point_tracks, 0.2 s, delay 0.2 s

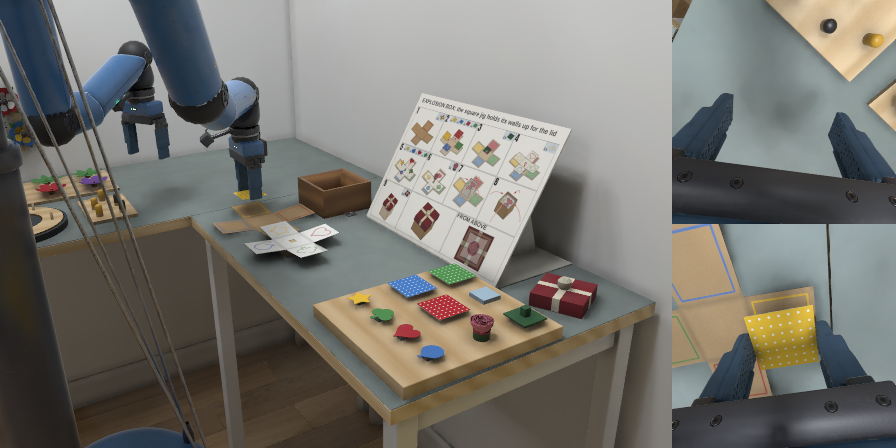R -201 -79 1498, 3 93 37, -50 -31 81, 60. L -458 -178 1566, 3 93 37, -86 -17 49, 94. Base. Camera 533, -3 -93 -37
0: (244.4, 138.8, 1.453)
1: (255.6, 193.6, 1.466)
2: (242.3, 184.5, 1.531)
10: (140.2, 100.9, 1.522)
11: (130.8, 147.4, 1.594)
12: (164.2, 152.6, 1.538)
base: (0.000, 0.000, 0.000)

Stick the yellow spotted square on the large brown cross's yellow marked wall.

0: (246.0, 153.3, 1.466)
1: (257.0, 207.4, 1.480)
2: (244.0, 198.0, 1.543)
10: (140.2, 100.9, 1.522)
11: (130.8, 147.5, 1.594)
12: (164.2, 152.6, 1.538)
